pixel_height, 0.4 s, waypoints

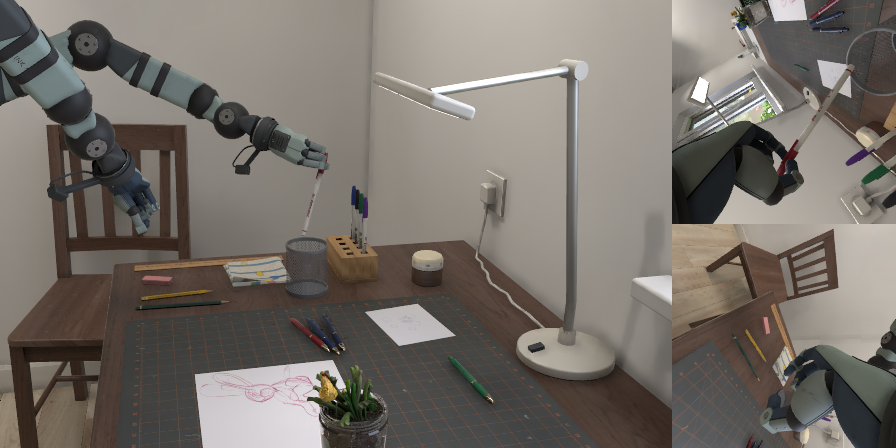R -305 384 1131, 43 90 -3, -14 10 99, 18, tips 14 18 91, 14 61 91, 5 36 62, -9 34 55. L -11 319 1340, 85 39 35, -39 3 92, 0, tips 18 -29 91, 16 -46 91, 5 -38 53, -9 -37 47. Camera 563, 0 31 95, 100 -1 0

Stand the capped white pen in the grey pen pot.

R147230179500500500501t500500500i500500500m500500500r500500500 L324187199502500498501t498485492i504515489m500500500r500500500
